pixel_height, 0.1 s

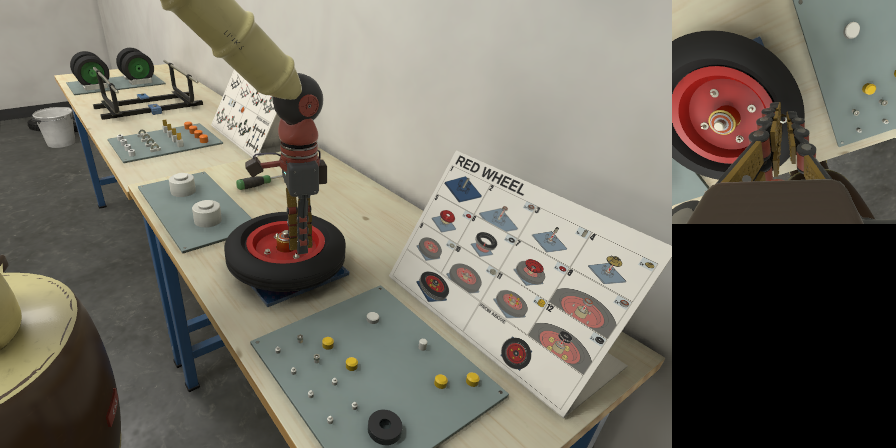R -54 496 752, 1 100 -1, 26 -1 -97, 7. Base. Camera 612, 1 52 86, 100 -3 0

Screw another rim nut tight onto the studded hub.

R297232114501487501493 B500500500
